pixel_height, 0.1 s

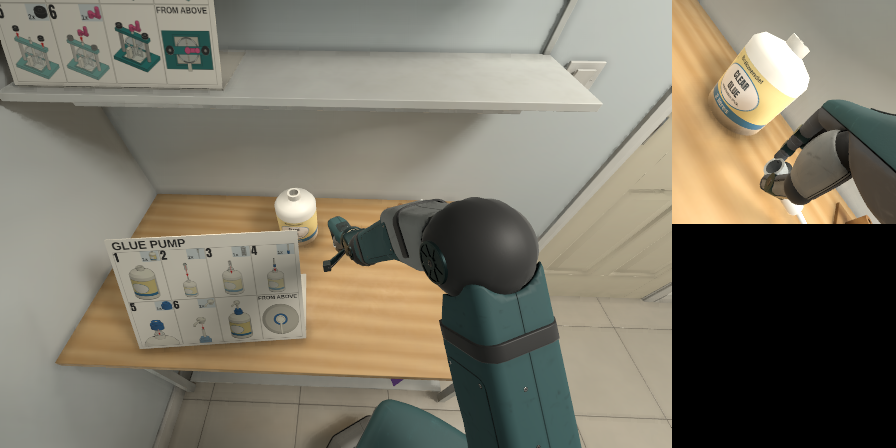R 1 689 508, -5 97 23, -34 -24 91, 10, tips 16 27 124, 15 60 126, 7 44 64. Base. Head 34 50. Camera 779, 0 77 64, 100 0 0

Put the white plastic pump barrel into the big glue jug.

R337233107500513514490t501521494i504480493m500501499 B500500500 E499499
